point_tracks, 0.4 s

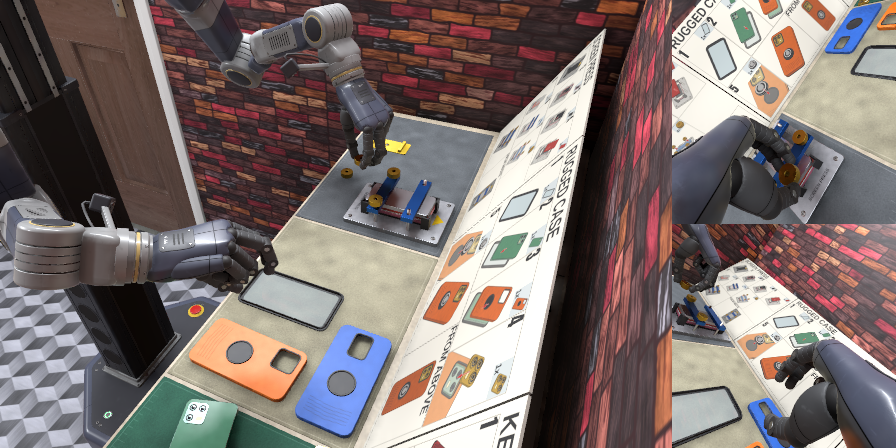R -115 67 679, 53 53 66, 80 -58 -18, 37, tips 15 20 125, 24 73 125, 6 73 125, -10 40 66, -21 39 59. L 47 -123 938, 2 75 66, -60 -51 61, 19, tips 15 -29 124, 23 -62 125, 6 -62 125, -10 -43 56, -22 -42 51. Base. Camera 635, -3 -75 -66
0: (183.6, 225.8, 0.600)
1: (232.6, 284.7, 0.685)
2: (265.4, 260.8, 0.674)
3: (0.015, 0.020, 0.125)
4: (0.024, 0.073, 0.125)
5: (0.006, 0.073, 0.125)
6: (-0.010, 0.040, 0.066)
7: (-0.021, 0.039, 0.059)
10: (361.0, 97.1, 0.859)
11: (353.8, 152.0, 0.950)
12: (367.1, 161.1, 0.926)
13: (0.015, -0.029, 0.124)
14: (0.023, -0.062, 0.125)
15: (0.006, -0.062, 0.125)
16: (-0.010, -0.043, 0.056)
17: (-0.022, -0.042, 0.051)
base: (0.000, 0.000, 0.000)

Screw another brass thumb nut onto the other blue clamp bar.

0: (183.5, 225.9, 0.600)
1: (232.6, 284.6, 0.685)
2: (265.3, 260.8, 0.674)
6: (-0.010, 0.041, 0.066)
10: (376.7, 104.6, 0.837)
11: (368.7, 163.4, 0.920)
12: (381.3, 166.3, 0.912)
13: (0.017, -0.040, 0.121)
14: (0.022, -0.056, 0.123)
15: (0.006, -0.057, 0.123)
16: (-0.011, -0.042, 0.056)
17: (-0.021, -0.041, 0.052)
